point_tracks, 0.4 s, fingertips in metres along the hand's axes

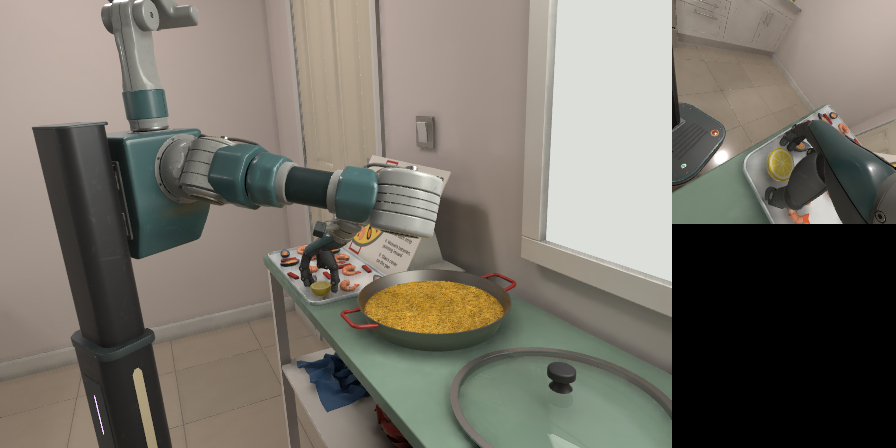R -35 141 1133, 6 96 27, -77 -13 63, 64, tips 15 8 124, 24 86 126, 6 86 125, -10 40 67, -21 39 60. Base. Camera 475, -7 -96 -27
0: (316.7, 234.2, 1.101)
1: (333.7, 286.3, 1.107)
2: (307.3, 278.9, 1.159)
3 thumb: (0.015, 0.008, 0.124)
4 index: (0.024, 0.086, 0.126)
5 middle: (0.006, 0.086, 0.125)
6 ring: (-0.010, 0.040, 0.067)
7 little: (-0.021, 0.039, 0.060)
base: (0.000, 0.000, 0.000)

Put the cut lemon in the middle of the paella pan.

0: (317.2, 238.6, 1.103)
1: (334.1, 290.4, 1.110)
2: (307.8, 282.9, 1.162)
3 thumb: (0.015, 0.007, 0.124)
6 ring: (-0.010, 0.040, 0.066)
